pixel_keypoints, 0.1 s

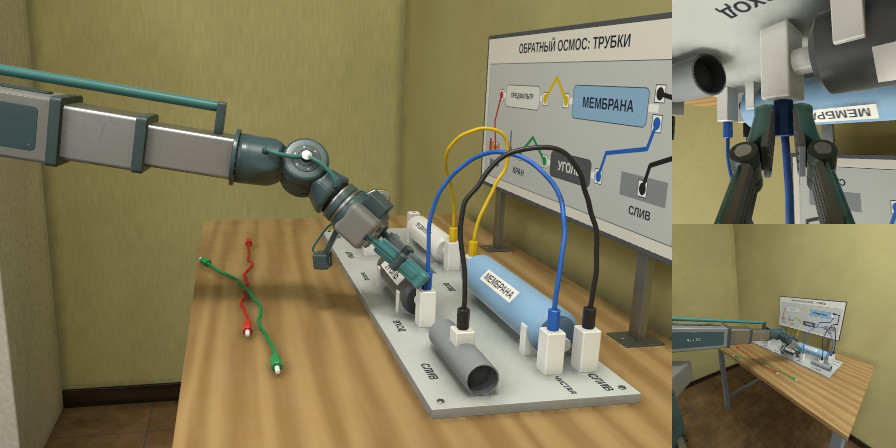R 118 71 946, 73 67 -13, 35 -21 91, 13. Base. Camera 1209, 1 -97 -22

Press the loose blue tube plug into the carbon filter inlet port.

R520488500577578494585566505 B500500500
